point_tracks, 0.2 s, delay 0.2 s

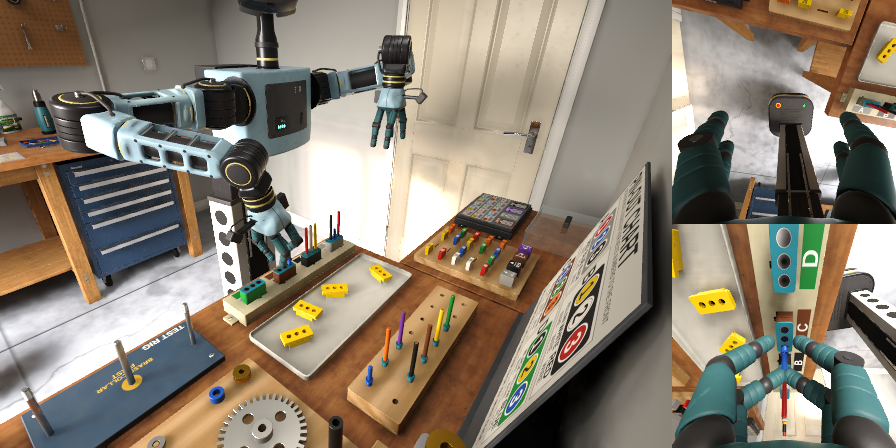R -114 61 731, 19 75 63, -77 -28 57, 18, tips 19 -17 131, 19 17 131, -19 5 124, -19 -5 123. L 148 -240 960, -2 89 46, -48 39 -78, 112, tips 19 66 131, 19 -66 131, -19 -66 131, -19 66 131. Base. Camera 482, 2 -89 -46
0: (263.2, 208.0, 0.655)
1: (287.6, 254.7, 0.720)
2: (275.5, 248.9, 0.741)
3: (0.019, -0.017, 0.131)
4: (0.019, 0.017, 0.131)
5: (-0.019, 0.005, 0.124)
6: (-0.019, -0.005, 0.123)
10: (391.9, 91.7, 0.905)
11: (378.9, 142.2, 0.908)
12: (395.9, 132.9, 1.011)
13: (0.019, 0.066, 0.131)
14: (0.019, -0.066, 0.131)
15: (-0.019, -0.066, 0.131)
16: (-0.019, 0.066, 0.131)
base: (0.000, 0.000, 0.000)

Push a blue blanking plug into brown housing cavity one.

0: (264.0, 216.4, 0.663)
1: (287.9, 262.0, 0.728)
2: (275.9, 255.9, 0.750)
5: (-0.019, -0.014, 0.110)
6: (-0.019, 0.013, 0.111)
10: (391.8, 91.7, 0.905)
11: (378.9, 142.2, 0.908)
12: (395.9, 132.9, 1.011)
